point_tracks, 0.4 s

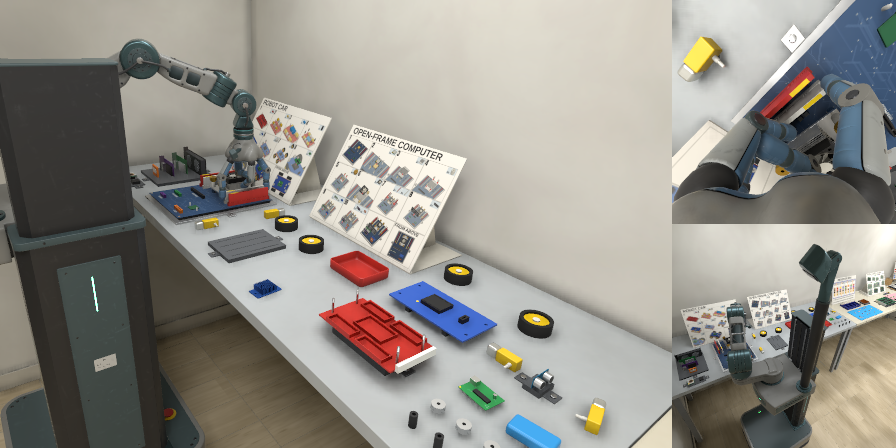R -280 -109 1535, -4 92 39, -60 -34 72, 0, tips 0 10 144, 74 0 161, 0 -22 99, -72 0 160. Base. Camera 558, 5 -92 -39
0: (243.1, 149.6, 1.488)
1: (245.7, 188.5, 1.528)
2: (242.7, 186.6, 1.543)
3: (0.000, 0.010, 0.144)
4: (0.074, 0.000, 0.161)
5: (0.000, -0.022, 0.099)
6: (-0.072, 0.000, 0.160)
base: (0.000, 0.000, 0.000)

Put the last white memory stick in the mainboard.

0: (243.2, 149.7, 1.488)
1: (245.7, 188.6, 1.528)
2: (242.7, 186.8, 1.543)
3: (0.000, 0.013, 0.146)
4: (0.055, 0.000, 0.162)
5: (0.000, -0.024, 0.098)
6: (-0.053, 0.000, 0.161)
